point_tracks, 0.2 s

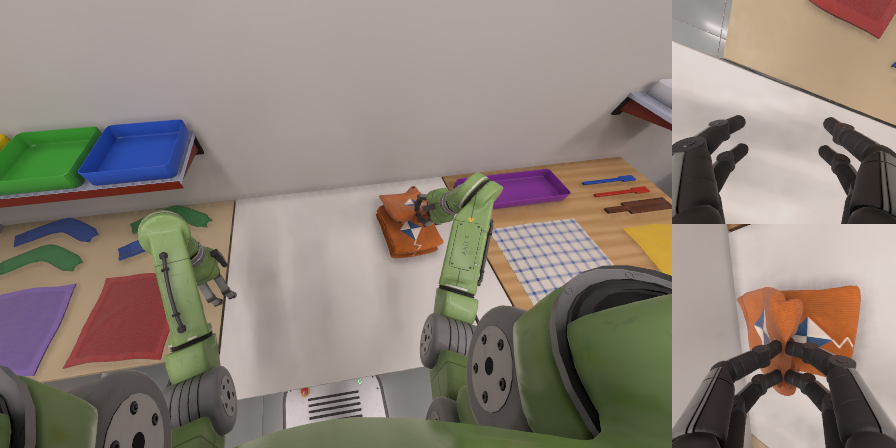R 274 -39 775, -10 9 99, 17 98 -7, 0, tips 19 -8 144, 18 8 144, -18 7 144, -18 -9 144. L -315 159 679, 5 56 82, -47 -72 52, 86, tips 18 51 146, 18 -51 146, -18 -51 147, -18 50 147. Base. Head -8 55. Camera 1608, 0 -57 -82
0: (443.0, 204.2, 0.656)
1: (421.9, 207.3, 0.775)
2: (423.2, 213.6, 0.774)
3: (0.019, -0.008, 0.144)
4: (0.018, 0.008, 0.144)
5: (-0.018, 0.007, 0.144)
6: (-0.018, -0.009, 0.144)
10: (198.5, 261.7, 0.581)
11: (216.3, 265.1, 0.707)
12: (225.2, 297.5, 0.652)
13: (0.018, 0.051, 0.146)
14: (0.018, -0.051, 0.146)
15: (-0.018, -0.051, 0.147)
16: (-0.018, 0.050, 0.147)
base: (0.000, 0.000, 0.000)
head: (-0.141, 0.960)

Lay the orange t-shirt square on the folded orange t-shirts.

0: (443.0, 207.5, 0.658)
1: (422.0, 209.8, 0.777)
2: (423.2, 216.1, 0.776)
3: (0.019, 0.013, 0.131)
4: (0.018, -0.023, 0.124)
5: (-0.018, -0.023, 0.124)
6: (-0.018, 0.023, 0.123)
10: (198.6, 261.6, 0.581)
11: (216.4, 265.0, 0.707)
12: (225.3, 297.5, 0.652)
13: (0.019, 0.051, 0.147)
16: (-0.018, 0.051, 0.147)
